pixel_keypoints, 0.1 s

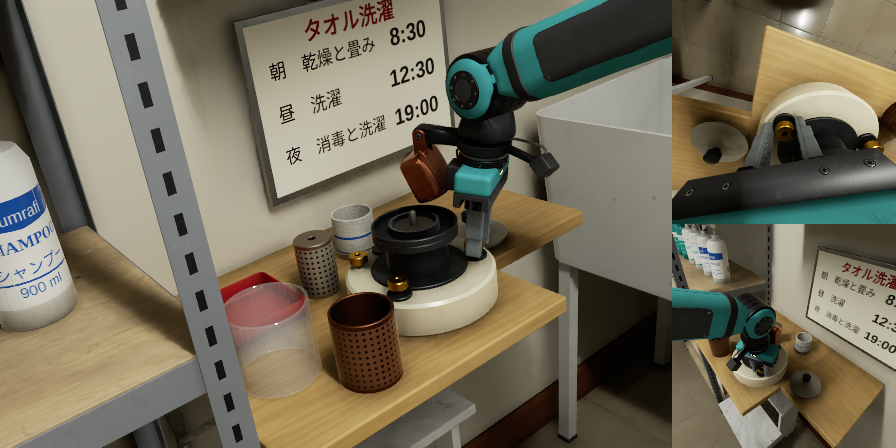R 197 24 981, 3 89 46, -42 43 -80, 31. Camera 518, -16 -90 -40

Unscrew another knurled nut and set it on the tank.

R643406494647513495630537502
